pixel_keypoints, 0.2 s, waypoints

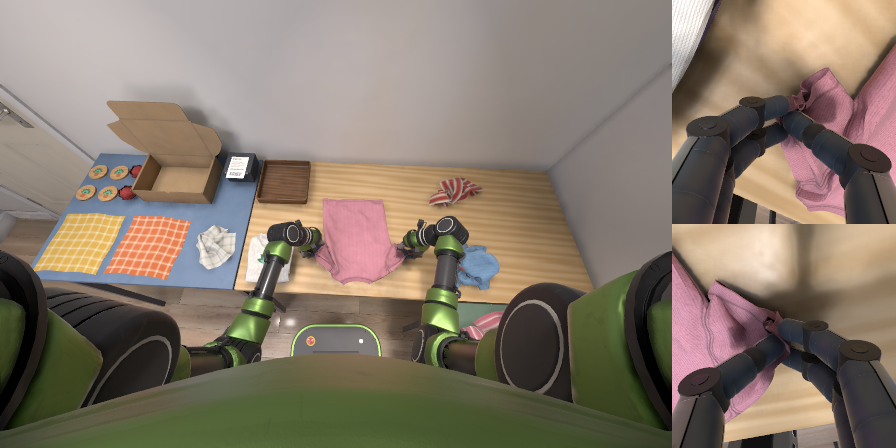R 272 110 954, 0 45 89, 97 21 -11, 0, tips 0 -8 145, 12 4 147, -12 3 147. L -90 104 958, 0 45 89, 88 -42 22, 0, tips 0 8 144, 12 -4 146, -12 -3 146. Base. Head 0 63. Camera 943, 0 -45 -89

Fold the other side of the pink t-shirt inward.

R582526494569542496576546494t500529482i500477487m500476486 L468524492474542493469545493t500472483i500523486m500523486 B500500500
